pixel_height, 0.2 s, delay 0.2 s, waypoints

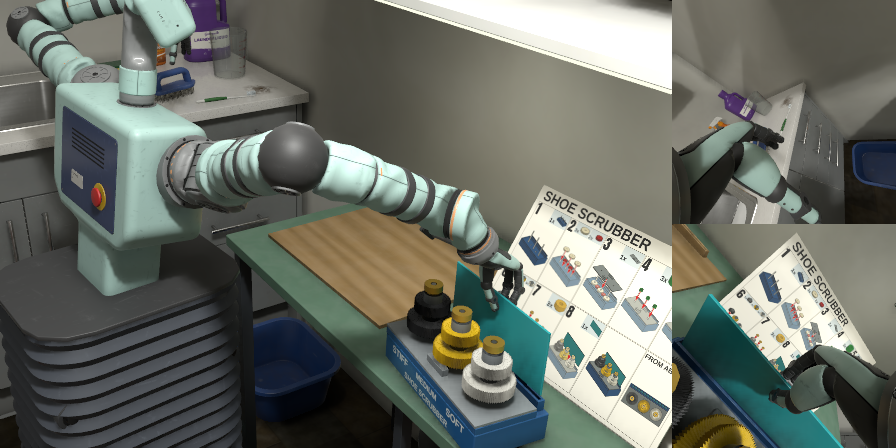R 279 694 1104, 5 99 -11, 92 0 40, 0, tips 13 33 104, 18 45 105, 4 46 105. L -369 519 1930, 0 100 0, -19 0 -98, 81, tips 13 10 103, 18 -89 104, 3 -90 105. Base. Camera 862, 1 45 89, 100 -2 0

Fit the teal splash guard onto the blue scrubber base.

R497302168500500500500t501509497i500494498m499497498 L178055342500500500500 B500500499
